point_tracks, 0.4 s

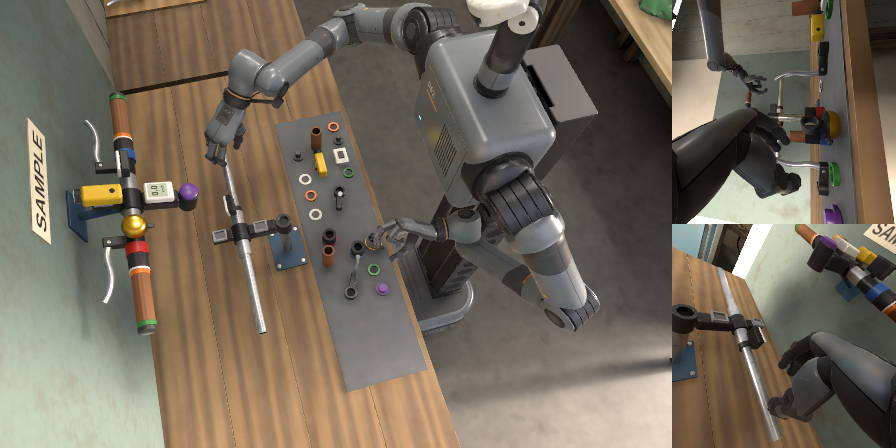R -268 -178 1278, -13 46 88, -56 70 -45, 44, tips 16 17 124, 26 78 124, 6 77 124, -13 40 66. L 134 68 1372, -68 71 16, 73 65 20, 44, tips 17 -16 124, 26 -77 124, 6 -77 125, -13 -40 66. Base. Camera 2210, 3 -41 -91
0: (225.0, 120.8, 1.173)
1: (236.0, 143.5, 1.293)
2: (219.3, 159.9, 1.264)
3: (0.016, 0.017, 0.124)
4: (0.026, 0.078, 0.124)
5: (0.006, 0.077, 0.124)
6: (-0.013, 0.040, 0.066)
10: (416.7, 216.3, 1.353)
11: (393.5, 256.1, 1.378)
12: (376.4, 240.5, 1.366)
13: (0.017, -0.016, 0.124)
14: (0.026, -0.077, 0.124)
15: (0.006, -0.077, 0.125)
16: (-0.013, -0.040, 0.066)
base: (0.000, 0.000, 0.000)

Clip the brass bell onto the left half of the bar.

0: (219.7, 119.2, 1.179)
1: (229.7, 141.3, 1.299)
2: (211.3, 156.2, 1.270)
3: (0.017, 0.017, 0.124)
5: (0.006, 0.076, 0.124)
6: (-0.013, 0.041, 0.066)
10: (418.3, 197.8, 1.394)
11: (394.7, 236.2, 1.418)
12: (378.4, 220.0, 1.412)
14: (0.026, -0.077, 0.125)
